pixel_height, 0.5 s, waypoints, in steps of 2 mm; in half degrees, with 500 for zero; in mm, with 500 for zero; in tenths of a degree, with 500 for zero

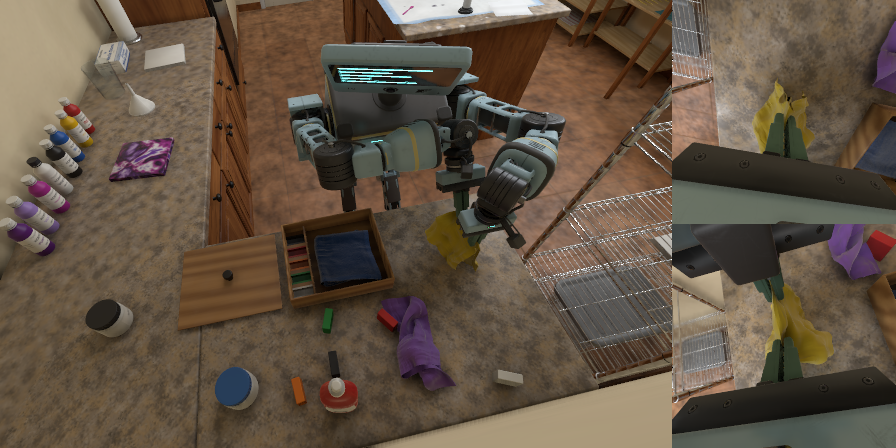R 299 699 514, 14 82 -55, -98 6 -17, 3. L 314 704 430, 5 100 5, -98 6 -17, 4. Base. Camera 1763, -4 82 57, 100 5 0

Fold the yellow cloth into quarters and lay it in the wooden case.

R457210526504499476499 L469237525504499476499
